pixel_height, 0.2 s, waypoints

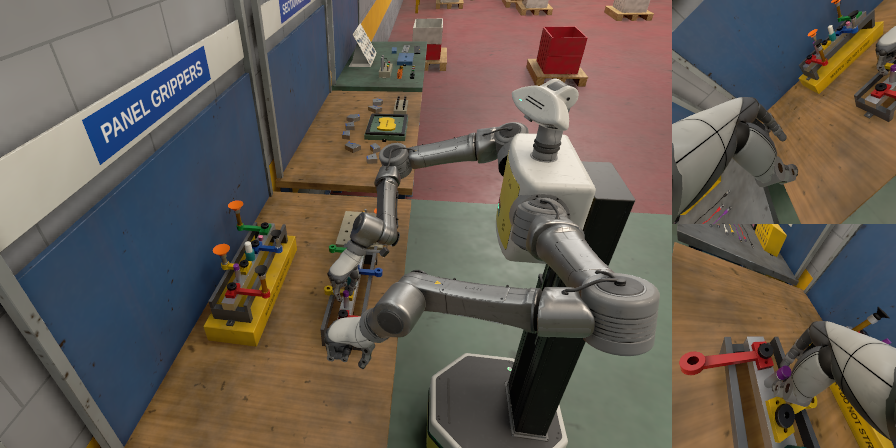R -19 1001 1005, 1 100 -2, -80 0 -60, 12, tips 16 32 133, 16 71 136, 7 49 69, -11 46 62. L -11 800 611, 0 100 0, 93 0 -38, 26, tips 14 -21 134, 16 -80 136, 7 -47 80, -11 -44 71. Base. Camera 1134, -3 58 81, 100 5 0

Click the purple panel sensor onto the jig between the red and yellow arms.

R344292139500500500503t499497501i500502500m500499506r500499506 L348357333500500500501t500500500i499500500m500500500r500500500 B500500500
